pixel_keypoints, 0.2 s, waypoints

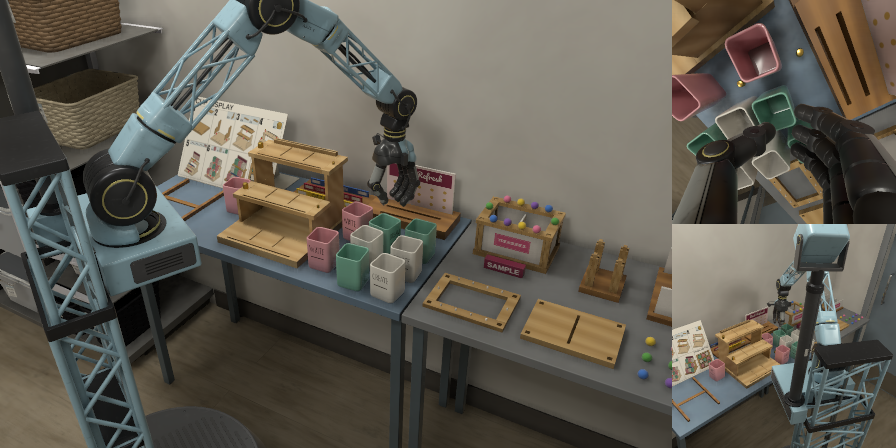R 158 -80 1735, 0 86 50, 91 -21 36, 21, tips 0 -23 176, 30 22 178, 0 21 178, -30 21 178. Base. Camera 1020, -3 -85 -52

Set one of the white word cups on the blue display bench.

R554394487544455489560451487t500500500i500501500m500500501r500500500 B500500500
